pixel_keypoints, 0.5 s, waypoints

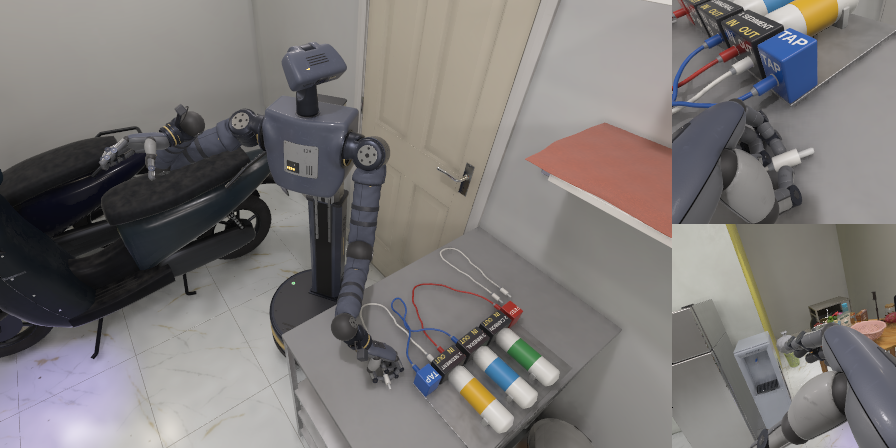R -543 -144 981, -16 92 -36, -93 -26 -25, 96, tips 15 -12 123, 21 106 124, 4 106 125, -13 107 122, -28 104 102. L 147 454 1082, 10 95 28, -97 16 -19, 3, tips 18 -33 105, 19 -58 107, 7 -43 73, -10 -40 65, -22 -39 59. Camera 1058, 1 -74 -67

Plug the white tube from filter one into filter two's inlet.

R309360500 L547675493548730494552728492t500495498i501505498m500500494r500500494l501499496
